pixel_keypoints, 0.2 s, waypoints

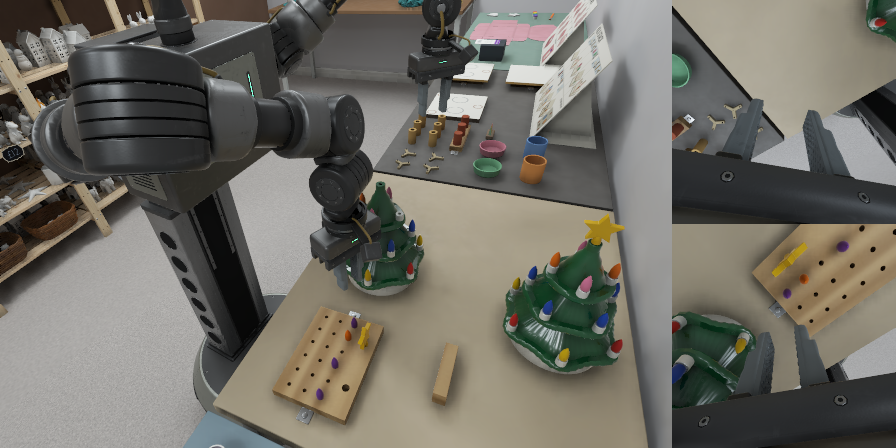R 24 95 676, 8 77 64, -78 44 -44, 21. L 218 -262 865, 8 77 63, -95 25 -19, 40. Base. Camera 1460, -8 -77 -63

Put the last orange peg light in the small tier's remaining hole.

R507549512521613508502629511 L600243501 B500500500
